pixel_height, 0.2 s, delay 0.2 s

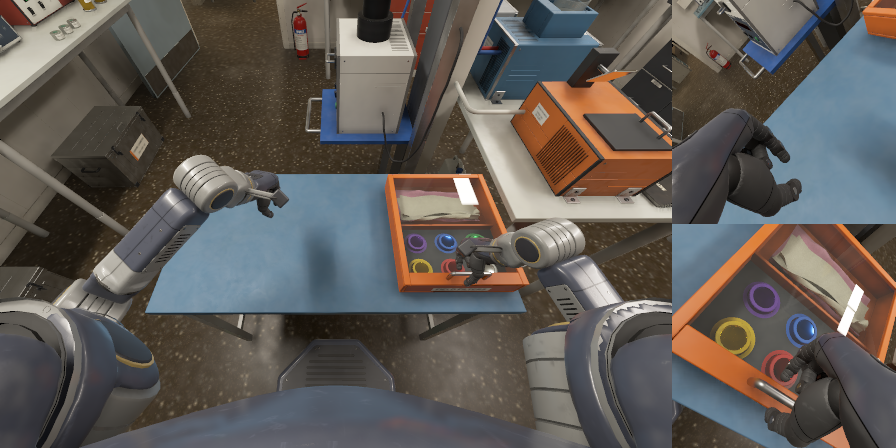R 314 574 215, 0 94 -34, 0 34 94, 19, tips 15 23 123, 15 72 124, 7 43 75, -10 40 66, -21 39 59. L -157 494 358, 0 100 0, -24 0 -97, 11, tips 15 -29 124, 15 -65 125, 6 -43 74, -10 -40 66, -22 -39 60. Base. Head 0 58. Camera 665, 0 85 53, 100 0 0

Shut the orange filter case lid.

R465268105500500500506t500500500i499511502m500500499l500500500 L272206170500500500501t500500500i500500500m500500500r500500500l500500500 B500500500
